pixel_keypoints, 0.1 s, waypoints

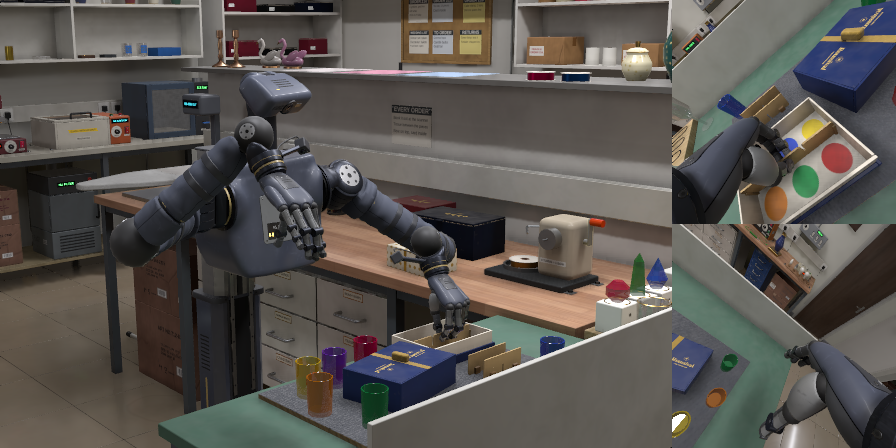R -68 41 1663, 1 98 21, 67 15 -73, 96, tips 15 -12 123, 21 106 124, 4 106 125, -13 107 122, -28 104 102. L 243 254 2096, -8 97 21, -56 -22 80, 0, tips 16 -41 123, 21 -56 123, 4 -54 121, -10 -40 66, -21 -39 60. Base. Camera 737, -1 -98 -21

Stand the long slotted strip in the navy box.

R461435500 L610590500600662501608667499t500504500i500497500m500497500r500500500l501500500 B500500500
